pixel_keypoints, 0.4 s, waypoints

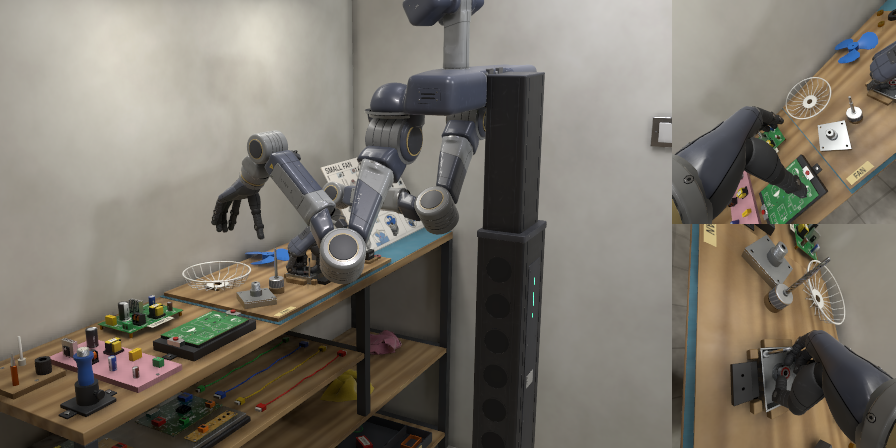R -81 139 2042, 8 90 44, -94 22 -27, 8, tips 18 30 107, 18 62 107, 7 44 68, -10 41 60, -21 40 54. L -214 14 1744, 2 97 24, 71 16 -68, 96, tips 15 12 123, 21 -106 124, 4 -106 125, -13 -107 122, -28 -104 102. Base. Camera 1476, -2 -97 -24

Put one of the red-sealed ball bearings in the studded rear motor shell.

R465516500476573500463577499t500498500i500501500m500500499r500500500l500500500 L406432500424514500393502500 B500500500
